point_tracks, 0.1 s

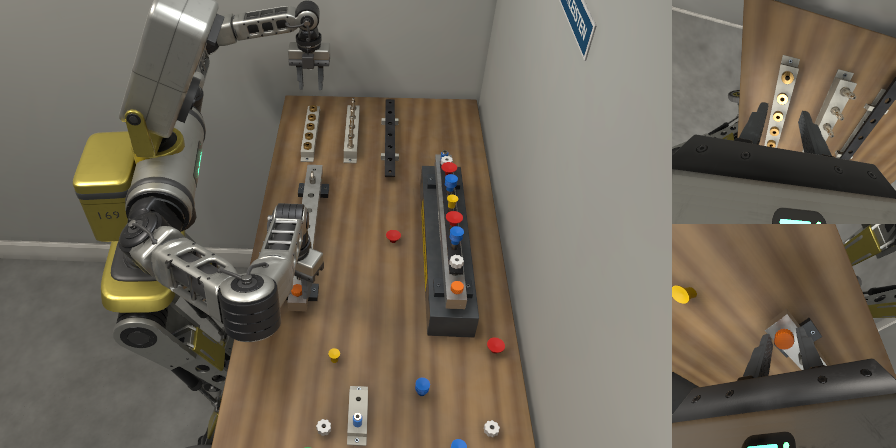R -82 138 1337, 2 70 71, -88 -32 34, 34. L -71 -397 1779, 1 70 71, 100 4 -5, 44. Base. Camera 1113, -2 -70 -71
0: (292.7, 250.0, 1.252)
1: (307.5, 292.3, 1.328)
2: (285.6, 283.2, 1.347)
10: (308.1, 45.4, 1.693)
11: (321.1, 83.9, 1.777)
12: (298.7, 83.4, 1.780)
base: (0.000, 0.000, 0.000)

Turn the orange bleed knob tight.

0: (292.9, 250.0, 1.252)
1: (309.2, 287.5, 1.337)
2: (283.9, 287.9, 1.338)
10: (308.0, 45.5, 1.694)
11: (321.1, 83.9, 1.777)
12: (298.7, 83.4, 1.781)
